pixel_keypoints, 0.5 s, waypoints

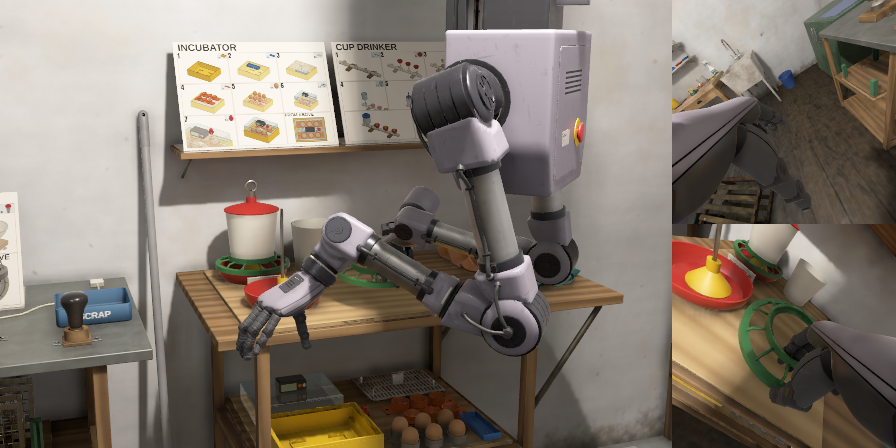R 133 131 2011, -1 97 22, -37 -21 91, 33, tips 14 23 124, 23 72 125, 5 69 124, -12 42 56, -28 39 51. L -105 210 1470, -11 96 25, 91 -1 42, 96, tips 15 12 123, 26 -105 124, 5 -106 125, -16 -106 122, -40 -102 103. Base. Camera 641, 0 -98 -21

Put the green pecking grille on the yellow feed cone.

R528401484533480487522476478t501513497i499494499m500498499r500500500l500500500 L445581500
